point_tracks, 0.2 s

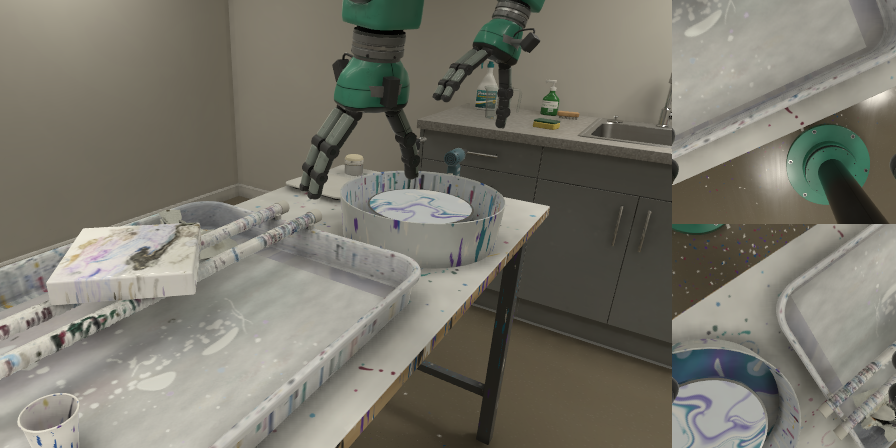R 244 -207 902, -34 92 18, -83 -21 -52, 126, tips 0 -75 146, 12 74 147, -12 74 147. L 35 -61 651, -8 87 48, 88 -17 44, 126, tips 0 75 145, 12 -74 147, -12 -74 147. Camera 489, 2 -93 -38
0: (500.2, 38.8, 0.880)
1: (500.0, 118.8, 0.940)
2: (443.3, 91.7, 0.863)
3: (0.000, -0.075, 0.146)
4: (0.012, 0.074, 0.147)
5: (-0.012, 0.074, 0.147)
10: (373.3, 80.2, 0.593)
11: (409.5, 167.9, 0.684)
12: (311.2, 182.6, 0.619)
13: (0.000, 0.075, 0.145)
14: (0.012, -0.074, 0.147)
15: (-0.012, -0.074, 0.147)

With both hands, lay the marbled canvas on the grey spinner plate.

0: (474.6, 46.6, 0.889)
1: (470.1, 126.8, 0.943)
2: (413.2, 91.8, 0.868)
10: (344.0, 86.3, 0.588)
11: (383.8, 172.8, 0.680)
12: (281.4, 187.8, 0.618)
